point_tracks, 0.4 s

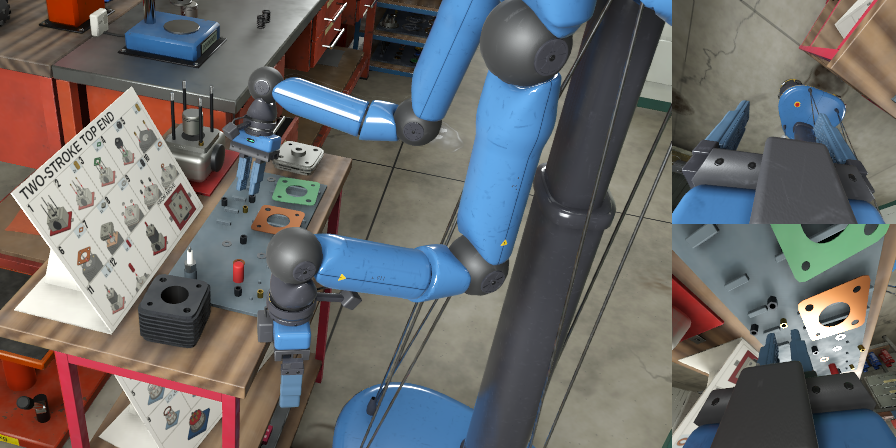R -190 -81 1648, -21 92 34, 89 32 -32, 21. L -73 222 1142, -8 81 58, -13 -59 80, 94. Base. Camera 1775, 8 -81 -58
0: (256.7, 132.1, 1.607)
1: (239.1, 182.6, 1.654)
2: (255.2, 188.3, 1.641)
10: (289.9, 311.9, 1.072)
11: (283.3, 344.3, 1.188)
12: (289.1, 400.9, 1.096)
base: (0.000, 0.000, 0.000)

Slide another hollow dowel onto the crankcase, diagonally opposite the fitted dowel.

0: (257.0, 146.3, 1.628)
1: (239.6, 195.7, 1.675)
2: (255.5, 201.4, 1.662)
10: (289.7, 311.9, 1.073)
11: (283.2, 344.3, 1.188)
12: (289.0, 400.8, 1.097)
